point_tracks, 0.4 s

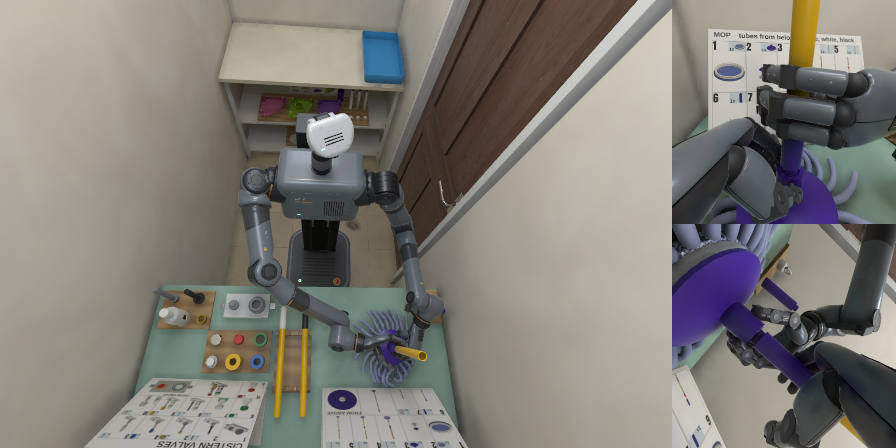R 219 472 978, 68 66 -31, 73 -62 29, 46, tips 16 16 123, 27 81 125, 6 76 125, -15 76 121. L 221 468 1078, -66 48 58, -16 -84 51, 24, tips 20 -25 122, 25 -67 126, 6 -64 126, -13 -55 120. Base. Camera 2051, 6 -44 -90
0: (373.3, 332.8, 1.015)
1: (392.2, 367.4, 0.969)
2: (405.0, 352.7, 0.988)
3: (0.016, 0.016, 0.123)
4: (0.027, 0.081, 0.125)
5: (0.006, 0.076, 0.125)
6: (-0.015, 0.076, 0.121)
10: (419.5, 338.9, 1.008)
11: (391.8, 340.3, 1.089)
12: (394.8, 352.7, 1.067)
13: (0.020, -0.025, 0.122)
14: (0.025, -0.067, 0.126)
15: (0.006, -0.064, 0.126)
16: (-0.013, -0.055, 0.120)
base: (0.000, 0.000, 0.000)

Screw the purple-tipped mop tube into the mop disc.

0: (382.1, 336.6, 1.011)
1: (401.6, 371.1, 0.966)
2: (413.5, 357.4, 0.984)
3: (0.017, 0.016, 0.123)
4: (0.025, 0.071, 0.125)
5: (0.006, 0.077, 0.125)
6: (-0.015, 0.077, 0.121)
10: (417.9, 339.4, 1.025)
11: (391.0, 342.0, 1.104)
12: (392.9, 350.1, 1.089)
13: (0.025, -0.076, 0.093)
14: (0.022, -0.029, 0.107)
15: (0.006, -0.043, 0.116)
16: (-0.013, -0.055, 0.121)
